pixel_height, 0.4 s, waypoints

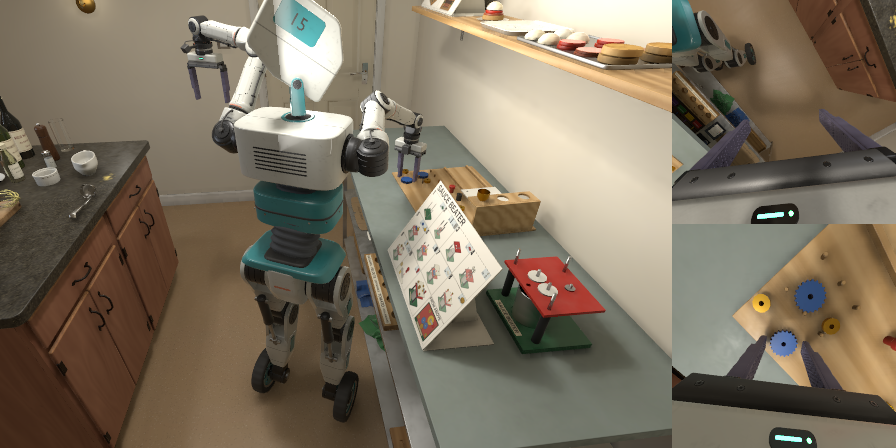R 314 802 1553, 0 100 0, 77 0 -63, 65. L -495 451 1562, 0 100 0, -94 0 35, 128. Base. Camera 835, 0 56 83, 100 1 0

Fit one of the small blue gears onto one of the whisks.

R406178021500500500460 L212097384 B500500500
